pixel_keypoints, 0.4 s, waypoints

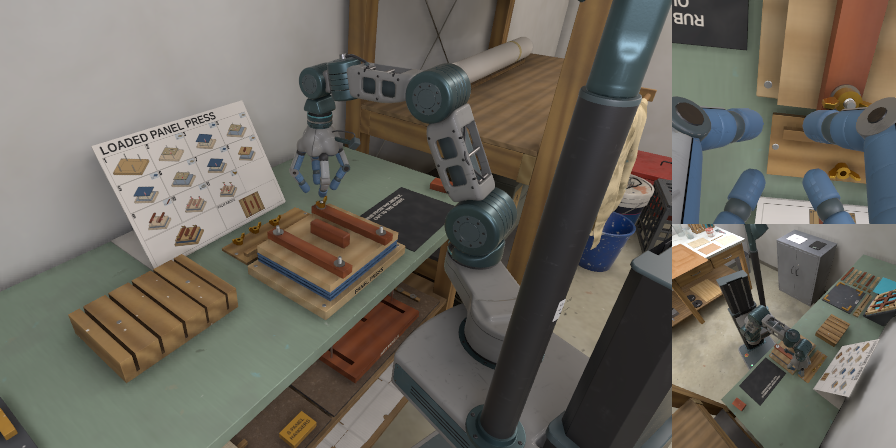R -41 -99 1173, -2 84 54, -97 11 -20, 49, tips 0 -34 157, 32 0 157, 0 34 158, -34 0 158. Base. Camera 666, 2 -84 -54

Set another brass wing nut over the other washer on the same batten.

R465371491476438489456439493t500508499i494500499m500490499r509500499 B500500500
